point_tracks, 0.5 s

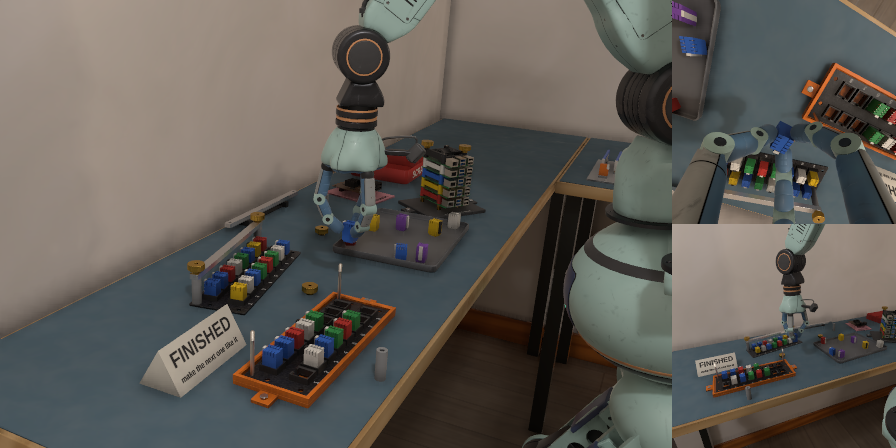R 22 1 1054, -5 94 35, -51 27 -81, 17, tips 0 -16 146, 14 8 146, -15 8 146. Base. Camera 465, 5 -94 -34
0: (353.9, 145.7, 1.013)
1: (355.5, 220.1, 1.069)
2: (343.1, 227.0, 1.039)
3: (0.000, -0.016, 0.146)
4: (0.014, 0.008, 0.146)
5: (-0.015, 0.008, 0.146)
base: (0.000, 0.000, 0.000)

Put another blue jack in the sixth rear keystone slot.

0: (330.4, 176.7, 0.906)
1: (329.9, 259.7, 0.955)
2: (322.4, 265.1, 0.936)
3: (0.000, -0.010, 0.143)
4: (0.004, 0.003, 0.142)
5: (-0.006, 0.003, 0.141)
